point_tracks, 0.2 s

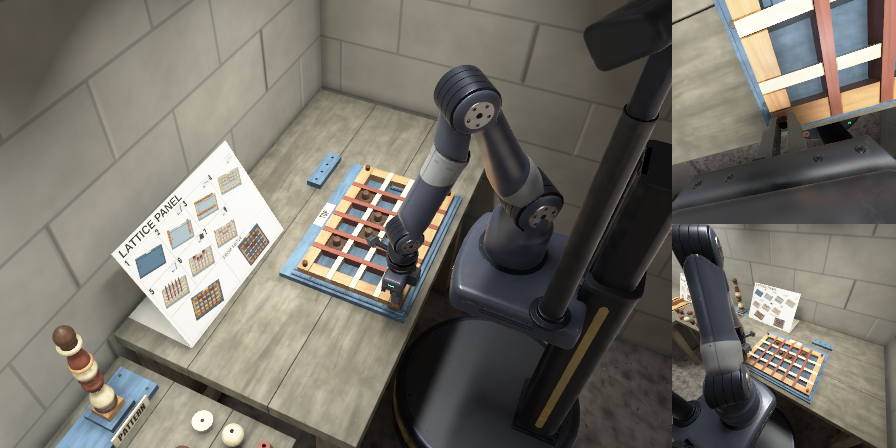R 148 172 1437, 1 68 73, 44 -66 61, 13. Base. Camera 1227, -1 -68 -73
0: (400.1, 263.2, 1.349)
1: (393.8, 299.6, 1.427)
2: (399.0, 289.6, 1.447)
base: (0.000, 0.000, 0.000)

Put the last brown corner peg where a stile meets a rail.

0: (399.8, 263.2, 1.349)
1: (392.6, 301.4, 1.423)
2: (399.6, 287.8, 1.451)
